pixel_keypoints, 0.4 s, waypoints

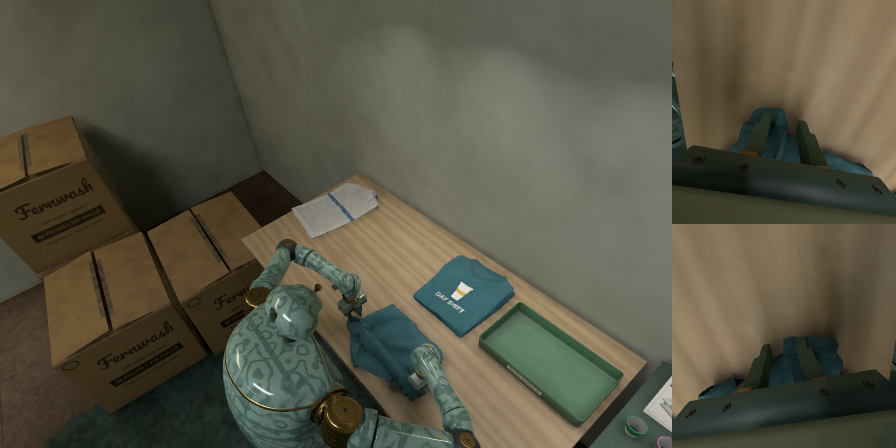R 309 574 1419, 13 73 67, -81 47 -35, 34. L 77 377 1669, 13 73 67, 82 -46 34, 36. Base. Camera 1428, -14 -73 -67

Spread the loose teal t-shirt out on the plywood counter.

R587718501592738499582749502 L515609500522631499513640501
